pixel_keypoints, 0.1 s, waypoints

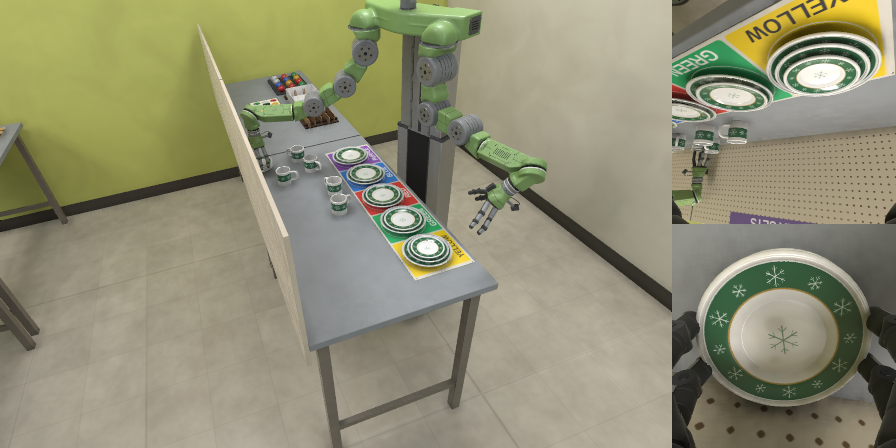R -387 -318 2186, 7 79 61, 53 49 -69, 108, tips 18 -63 148, 18 61 147, -18 61 147, -18 -61 147. L 484 -36 1538, -60 54 60, -22 61 -76, 126, tips 19 101 127, 18 -102 129, -18 -102 128, -18 102 129. Base. Camera 1919, -7 -79 -61

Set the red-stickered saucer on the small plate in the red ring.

R419372499419398497428412502t500507501i500488502m500486502r500514502 L661455500t500500500i500500499m500500499r500501499 B500500500
